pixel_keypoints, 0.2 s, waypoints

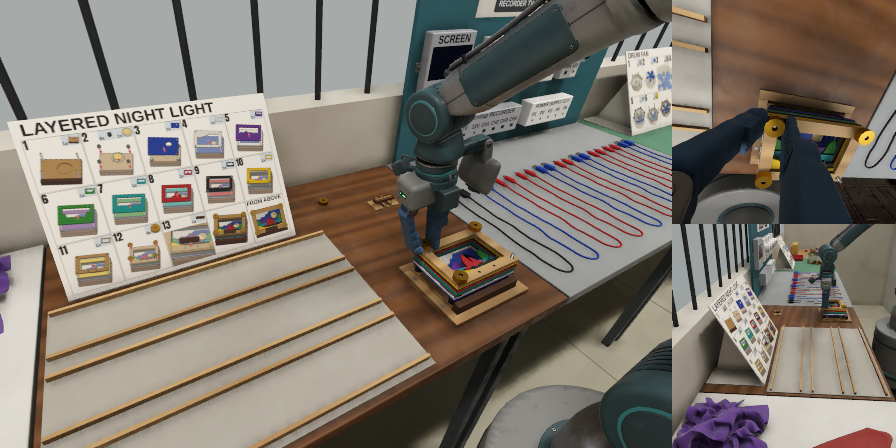R 171 32 685, 9 78 62, 90 -33 27, 22. Base. Camera 503, 5 -81 -59

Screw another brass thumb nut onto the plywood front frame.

R597442501587527505597521495 B500500500
